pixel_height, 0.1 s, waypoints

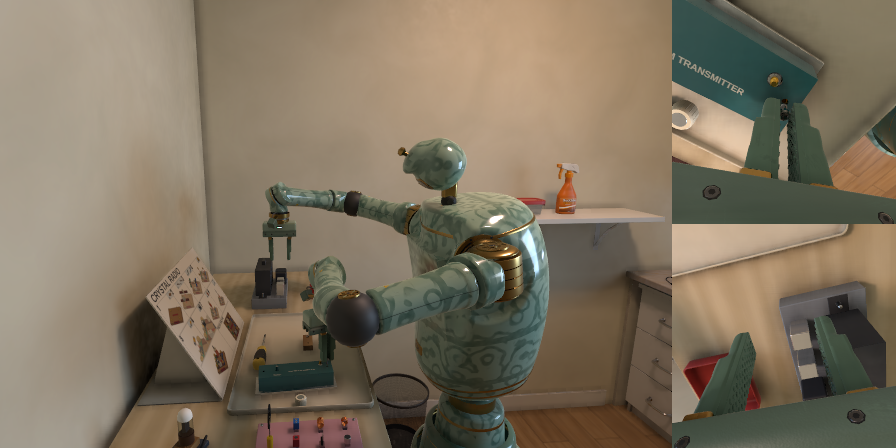R -190 398 1389, 0 100 0, -100 0 -9, 46. L -22 528 957, -1 100 0, 89 1 45, 8. Base. Camera 605, 0 20 98, 100 0 0

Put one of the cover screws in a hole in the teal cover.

R279255207500500500500 L327356071500501500497 B500500500
